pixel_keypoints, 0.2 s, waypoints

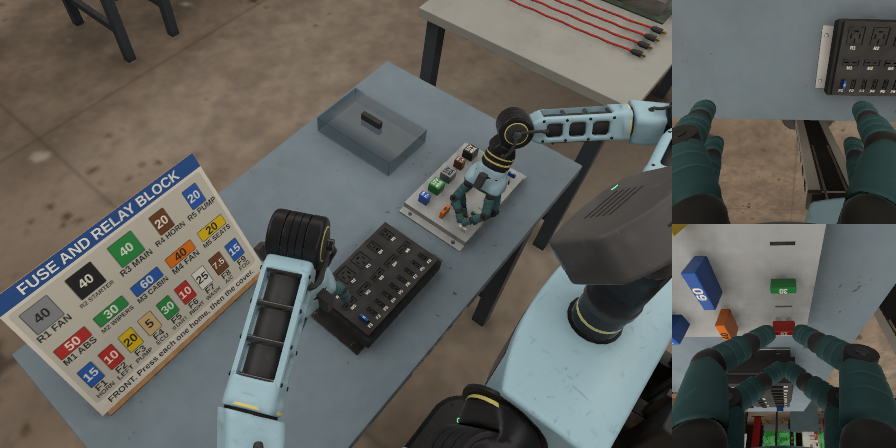R 285 -14 1183, -30 79 53, 74 54 -40, 13, tips 19 -14 130, 19 15 131, -19 5 128, -19 -5 128. L -42 145 843, 2 58 82, 66 -62 43, 112, tips 19 66 131, 19 -66 131, -19 -66 131, -19 66 131. Base. Camera 1026, -2 -58 -82

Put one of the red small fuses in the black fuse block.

R632438447603505448612513452t500515494i500477488m500485491r500515491 L466582500499596500441684500 B500500500
